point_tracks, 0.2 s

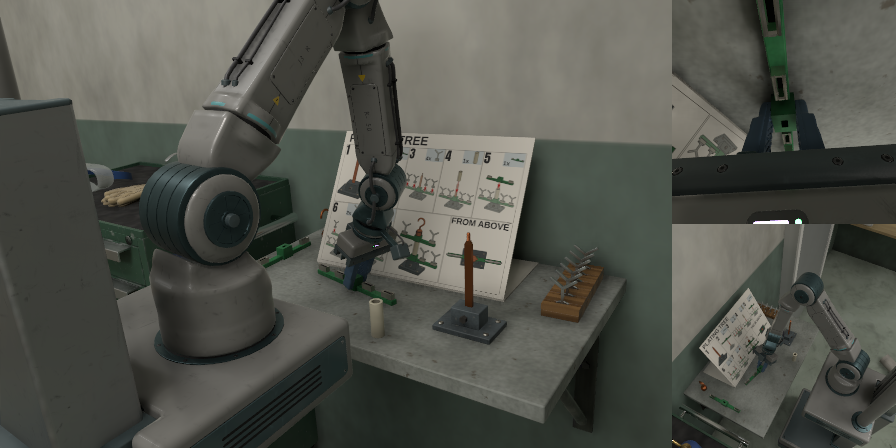R 37 108 1116, -19 78 60, -78 25 -57, 21. Base. Camera 477, -8 -95 -32
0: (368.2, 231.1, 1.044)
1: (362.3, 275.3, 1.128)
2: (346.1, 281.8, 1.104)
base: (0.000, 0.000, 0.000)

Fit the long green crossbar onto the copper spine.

0: (368.7, 220.5, 1.036)
1: (358.6, 267.4, 1.113)
2: (350.7, 270.5, 1.102)
